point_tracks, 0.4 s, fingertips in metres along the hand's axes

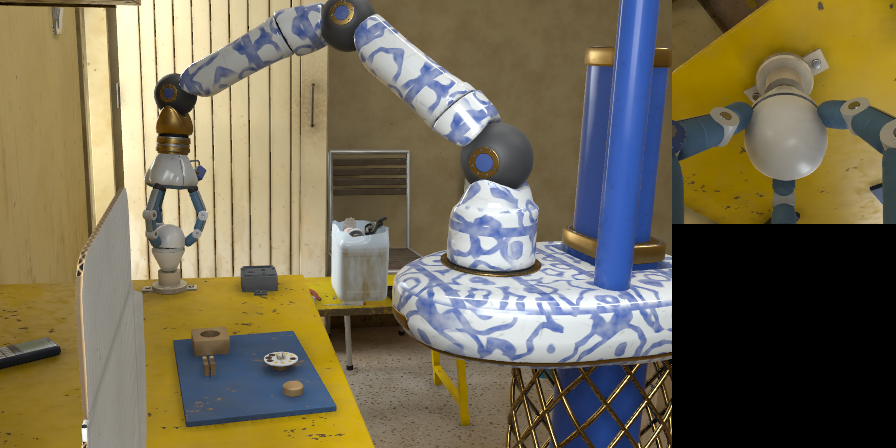R -297 24 1373, -7 99 9, 61 11 -78, 51, tips 0 -32 146, 29 17 146, -30 17 146. Base. Camera 433, 1 -97 -23
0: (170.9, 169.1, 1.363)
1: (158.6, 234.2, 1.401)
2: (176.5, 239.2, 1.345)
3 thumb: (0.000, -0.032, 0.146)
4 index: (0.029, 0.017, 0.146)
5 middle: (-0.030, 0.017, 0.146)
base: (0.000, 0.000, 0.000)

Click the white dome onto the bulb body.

0: (165.7, 171.6, 1.348)
1: (159.5, 236.1, 1.393)
2: (173.6, 242.0, 1.349)
3 thumb: (0.000, -0.017, 0.141)
4 index: (0.009, 0.007, 0.138)
5 middle: (-0.009, 0.005, 0.138)
